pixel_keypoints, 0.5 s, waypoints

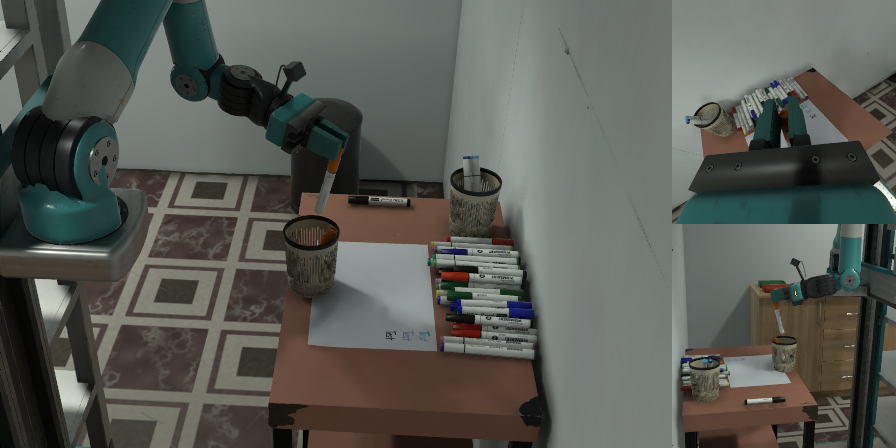R -1 -126 1376, 84 50 -23, -49 48 -73, 13. Camera 949, 2 -83 -56

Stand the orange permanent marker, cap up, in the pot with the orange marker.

R433383531496431528490439535
